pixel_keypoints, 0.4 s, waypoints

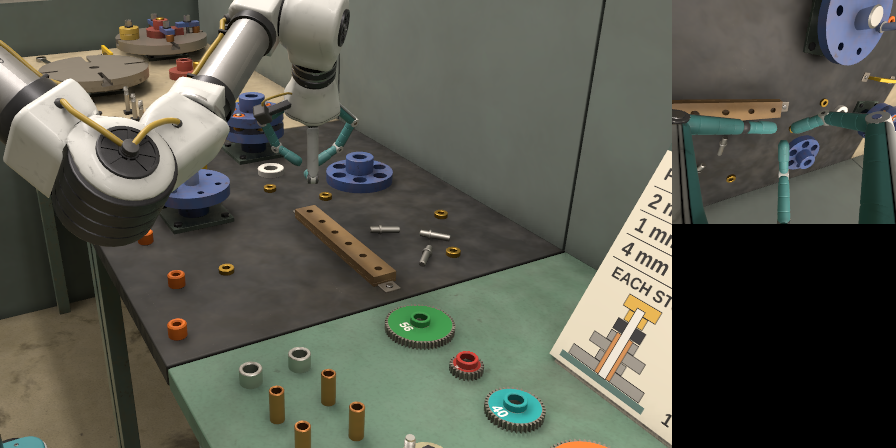R -45 -73 1165, -7 63 78, -7 -78 62, 21, tips 0 -17 167, 15 9 167, -15 8 167. Base. Camera 524, 1 -90 -44

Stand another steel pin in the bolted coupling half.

R505355507511461495492443491t500500500i500500500m500499500 B500500500
